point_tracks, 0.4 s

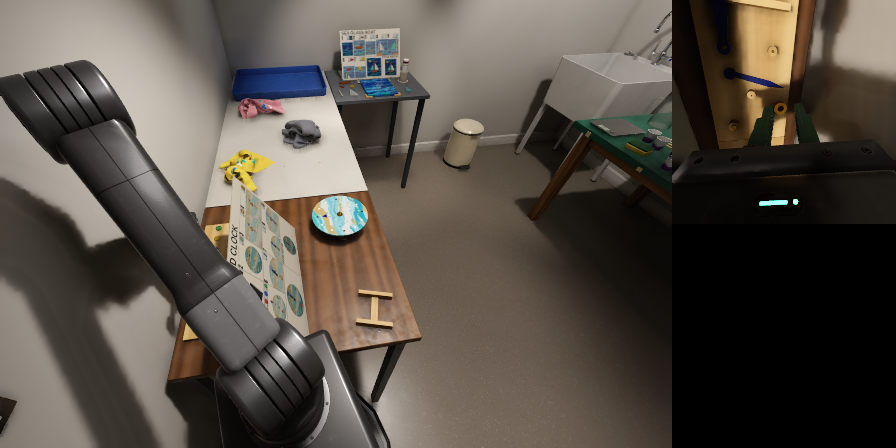R -420 169 845, -22 70 68, -92 8 -38, 26. Base. Camera 775, 0 -68 -73
0: (187.7, 254.6, 0.763)
1: (201.6, 278.7, 0.854)
2: (184.2, 281.2, 0.836)
base: (0.000, 0.000, 0.000)

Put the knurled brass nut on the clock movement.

0: (188.7, 254.7, 0.765)
1: (202.5, 278.6, 0.856)
2: (185.2, 281.1, 0.838)
